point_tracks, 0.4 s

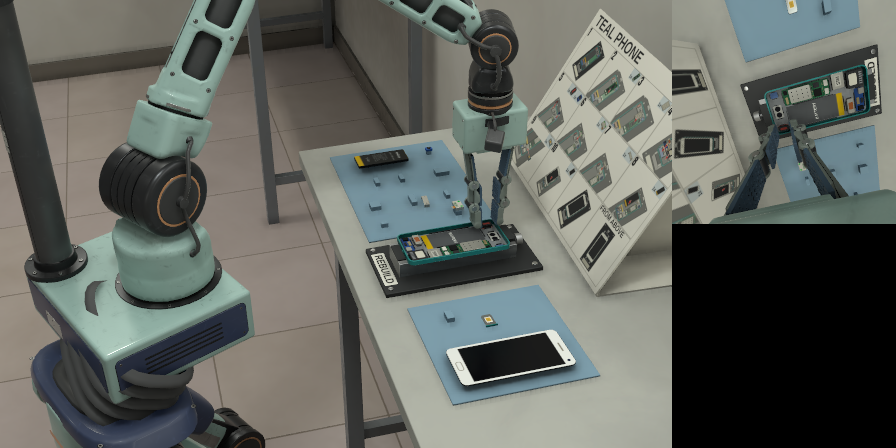R 231 -19 1489, 6 84 55, -97 17 -15, 21. Base. Camera 862, -5 -84 -54
0: (487.9, 141.2, 1.424)
1: (498.5, 208.1, 1.492)
2: (472.9, 212.5, 1.486)
base: (0.000, 0.000, 0.000)

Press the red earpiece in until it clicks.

0: (488.0, 140.3, 1.421)
1: (498.4, 207.4, 1.490)
2: (473.2, 211.8, 1.484)
